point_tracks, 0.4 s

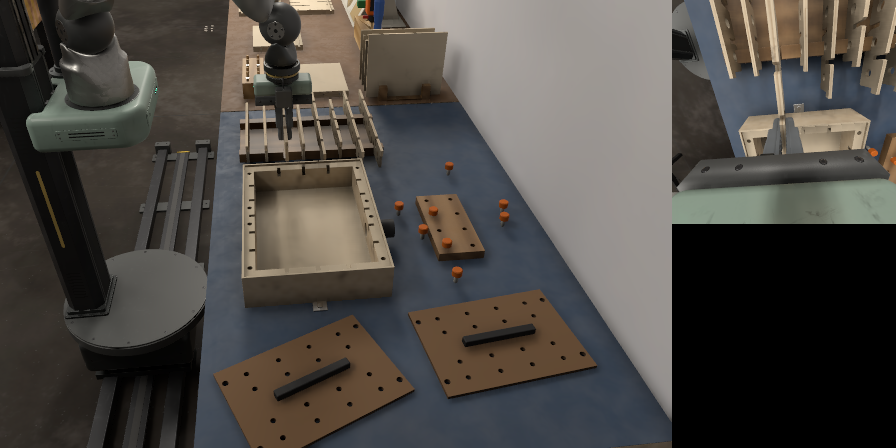R -106 -188 1203, -1 80 60, 99 -6 10, 5. Base. Camera 1458, 1 -80 -60
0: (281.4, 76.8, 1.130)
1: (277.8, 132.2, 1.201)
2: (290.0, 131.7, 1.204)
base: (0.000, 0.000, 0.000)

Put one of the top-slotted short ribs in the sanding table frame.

0: (282.0, 76.8, 1.130)
1: (279.5, 132.2, 1.202)
2: (289.2, 131.7, 1.204)
base: (-0.003, -0.116, 0.002)
